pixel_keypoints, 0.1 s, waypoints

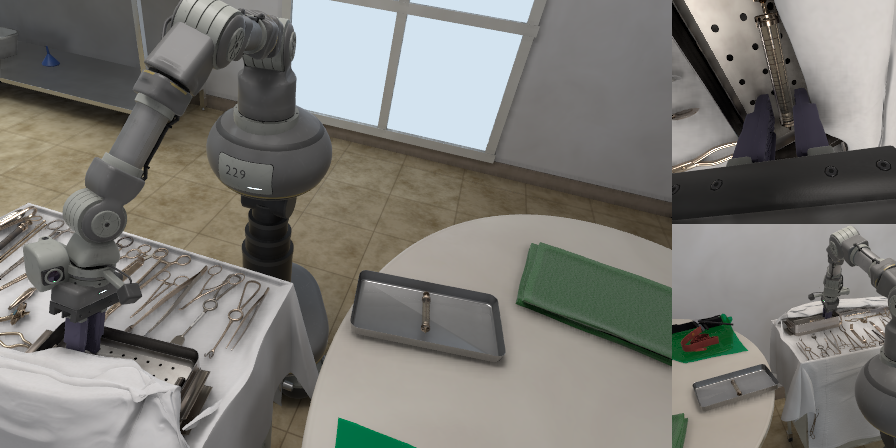R -404 198 754, -22 94 26, -28 19 -94, 22. Camera 694, 10 -80 -59

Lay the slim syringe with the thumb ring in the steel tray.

R253585501256680498238695504
